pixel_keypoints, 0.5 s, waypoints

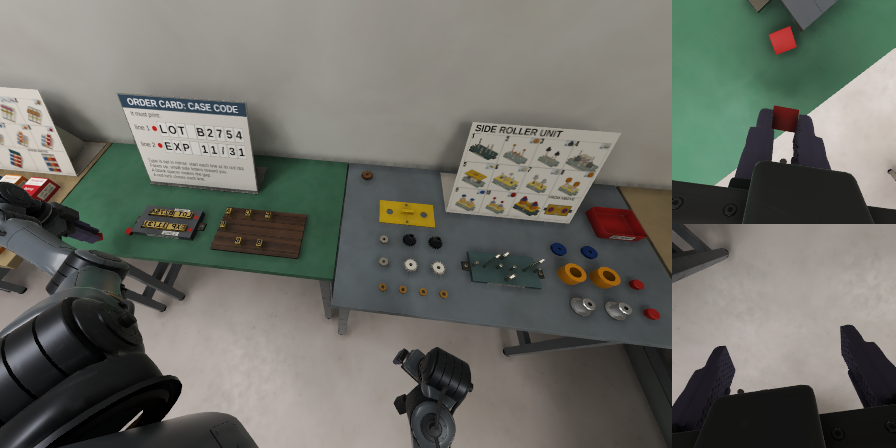R 201 384 637, 0 52 85, 74 57 -35, 94. L -754 35 771, 14 43 89, 54 72 -44, 21. Base. Head 42 59. Camera 1606, 0 -52 -85

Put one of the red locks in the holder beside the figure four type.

R592721500559697500597749500 L244487515258520502261511493 B500500500 E499500
